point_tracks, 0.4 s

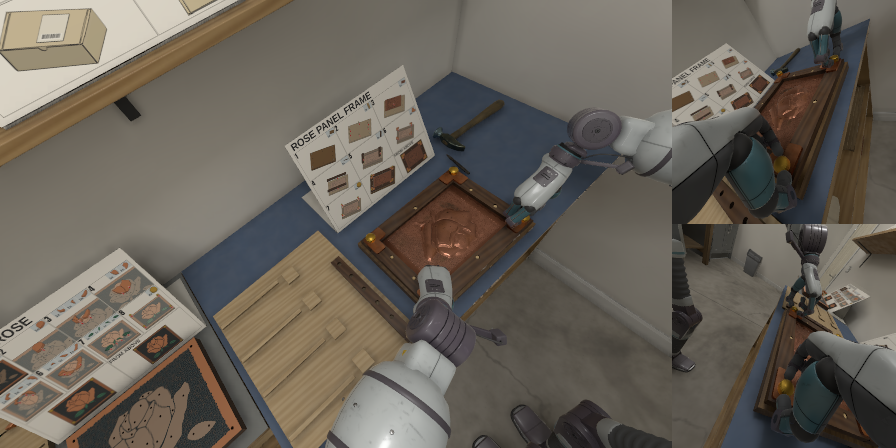R 487 -16 821, 12 54 83, -86 48 -19, 14, tips 24 34 133, 26 82 136, 9 54 93. L 234 181 748, 18 48 86, -4 88 -48, 15, tips 24 -34 133, 26 -83 135, 9 -54 92. Base. Camera 1607, -16 -52 -84
0: (539.9, 188.3, 0.720)
1: (525.1, 214.0, 0.824)
2: (515.4, 220.2, 0.817)
3: (0.024, 0.034, 0.133)
4: (0.026, 0.082, 0.136)
5: (0.009, 0.054, 0.093)
10: (437.7, 282.7, 0.645)
11: (433.3, 305.9, 0.740)
12: (431.8, 291.6, 0.757)
13: (0.024, -0.034, 0.133)
14: (0.026, -0.083, 0.135)
15: (0.009, -0.054, 0.092)
base: (0.000, 0.000, 0.000)

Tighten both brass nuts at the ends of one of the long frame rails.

0: (537.8, 188.0, 0.720)
1: (520.1, 213.1, 0.826)
2: (519.8, 222.6, 0.811)
3: (0.024, 0.037, 0.133)
4: (0.026, 0.079, 0.136)
5: (0.009, 0.055, 0.093)
10: (440.1, 283.6, 0.643)
11: (437.7, 304.8, 0.739)
12: (427.3, 294.3, 0.754)
13: (0.024, -0.033, 0.133)
14: (0.026, -0.079, 0.135)
